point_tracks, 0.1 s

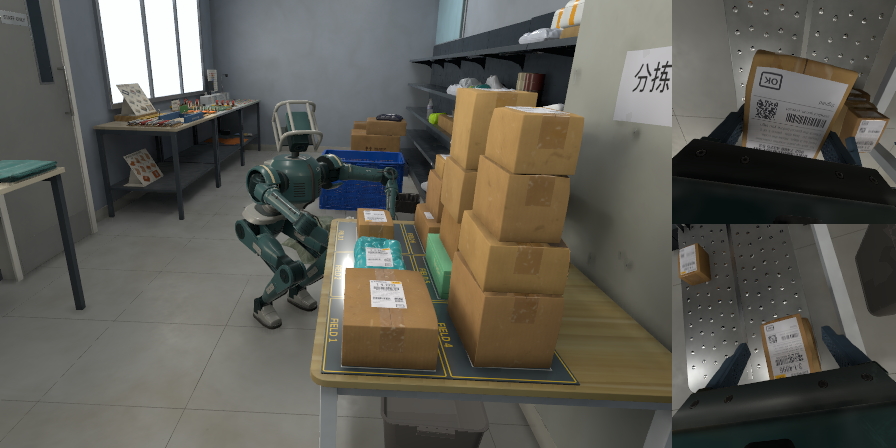R 176 308 2069, 55 80 26, -5 34 -94, 100. L 261 193 2234, -2 94 34, -20 33 -92, 87. Base. Camera 1307, 3 -94 -34
0: (358.8, 268.6, 2.038)
1: (371.9, 282.2, 2.126)
2: (372.7, 294.3, 2.013)
10: (387.6, 239.0, 2.194)
11: (385.1, 265.2, 2.185)
12: (387.0, 256.6, 2.284)
base: (0.000, 0.000, 0.000)

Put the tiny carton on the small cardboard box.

0: (359.6, 273.8, 2.050)
1: (372.6, 287.2, 2.137)
2: (373.3, 299.5, 2.024)
10: (387.6, 238.9, 2.194)
11: (385.2, 264.8, 2.187)
12: (387.0, 256.8, 2.281)
